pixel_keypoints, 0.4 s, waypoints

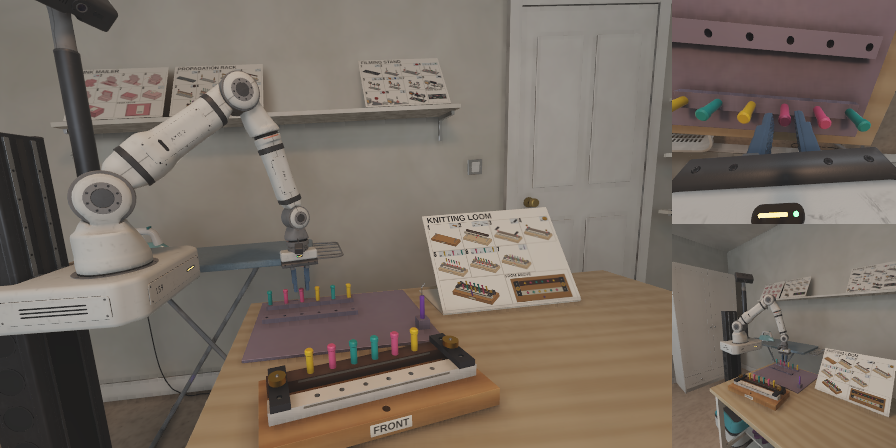R -110 199 967, 7 99 15, -97 10 -24, 25. Base. Camera 406, -6 -99 -15

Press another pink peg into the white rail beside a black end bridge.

R462544502472598502458601502
